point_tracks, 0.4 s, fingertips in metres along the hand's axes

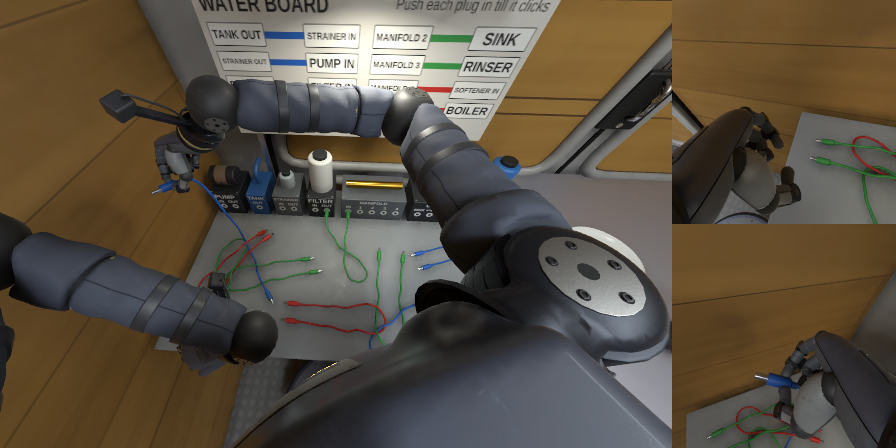R -326 -71 448, -35 80 49, -72 -57 40, 2, tips 14 34 106, 19 57 108, 6 45 63, -10 43 56, -22 42 51. L -272 234 496, -26 16 95, 85 -43 30, 14, tips 18 -26 106, 17 -67 107, 6 -44 75, -10 -40 66, -21 -39 60. Base. Head -32 54. Camera 701, 0 -58 -81
0: (171.7, 126.8, 0.389)
1: (174.5, 190.1, 0.444)
2: (169.8, 184.6, 0.453)
3 thumb: (0.014, 0.034, 0.106)
4 index: (0.019, 0.057, 0.108)
5 middle: (0.006, 0.045, 0.063)
6 ring: (-0.010, 0.043, 0.056)
7 little: (-0.022, 0.042, 0.051)
10: (193.8, 349.2, 0.382)
11: (220.0, 324.4, 0.501)
12: (204.4, 333.3, 0.491)
13 thumb: (0.018, -0.026, 0.106)
14 index: (0.017, -0.067, 0.107)
15 middle: (0.006, -0.044, 0.075)
16 ring: (-0.010, -0.040, 0.066)
17 little: (-0.021, -0.039, 0.060)
base: (0.000, 0.000, 0.000)
head: (-0.555, 0.948)

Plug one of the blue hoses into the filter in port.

0: (159.6, 50.9, 0.294)
1: (159.8, 136.1, 0.361)
2: (160.5, 129.5, 0.371)
3 thumb: (0.015, 0.046, 0.100)
4 index: (0.021, 0.043, 0.099)
7 little: (-0.021, 0.042, 0.051)
10: (193.9, 349.3, 0.382)
11: (220.1, 324.5, 0.501)
12: (204.4, 333.4, 0.491)
14 index: (0.017, -0.067, 0.108)
base: (0.000, 0.000, 0.001)
head: (-0.553, 0.948)
